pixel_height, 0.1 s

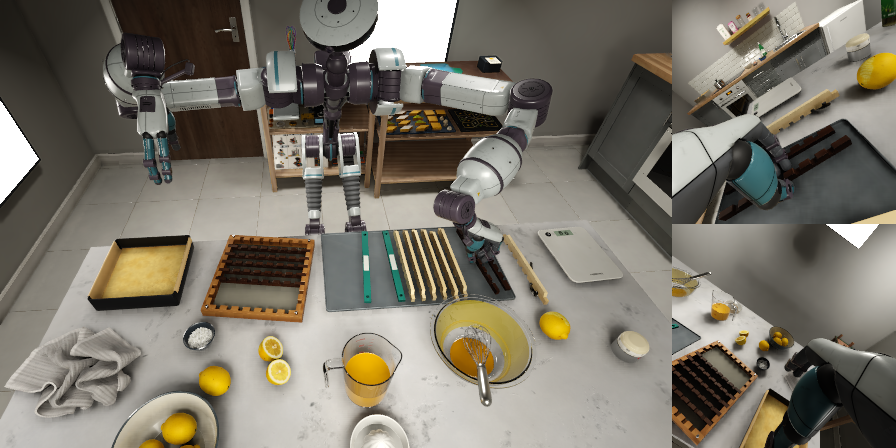R -422 550 802, -1 100 -1, 10 0 -99, 119, tips 21 -14 152, 30 130 154, 6 130 155. L 446 888 768, 4 100 1, -98 4 -21, 15, tips 21 -40 153, 30 -75 154, 6 -76 154. Base. Camera 913, 0 70 72, 100 0 0

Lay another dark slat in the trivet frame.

R169159364t500500500i500500500m500500500 L478257026500500500499t500501500m500500500 B500500500
